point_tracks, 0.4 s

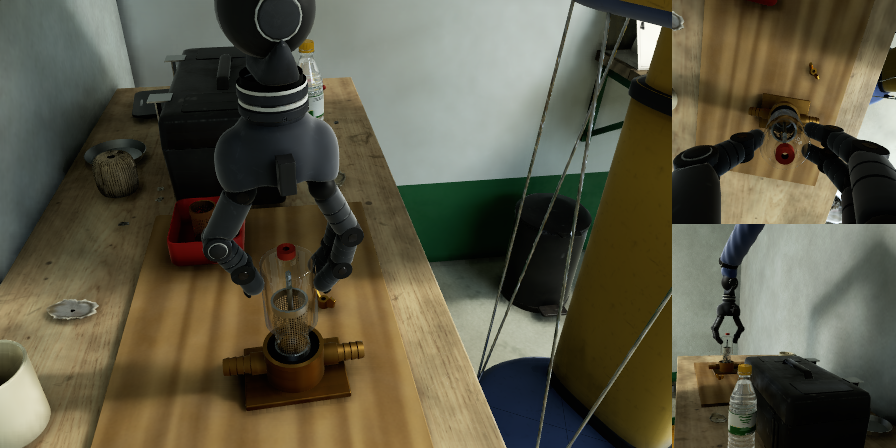R -51 50 573, 1 83 56, 96 -16 21, 49, tips 0 -37 176, 15 35 178, -15 35 178. Camera 531, -1 -83 -56
0: (277.9, 169.2, 0.505)
1: (252.9, 276.9, 0.566)
2: (318.4, 265.1, 0.580)
3: (0.000, -0.037, 0.176)
4: (0.015, 0.035, 0.178)
5: (-0.015, 0.035, 0.178)

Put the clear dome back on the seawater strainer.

0: (278.4, 173.0, 0.508)
1: (260.5, 278.6, 0.570)
2: (311.6, 269.5, 0.581)
3: (0.000, -0.021, 0.173)
4: (0.015, 0.023, 0.175)
5: (-0.015, 0.023, 0.175)
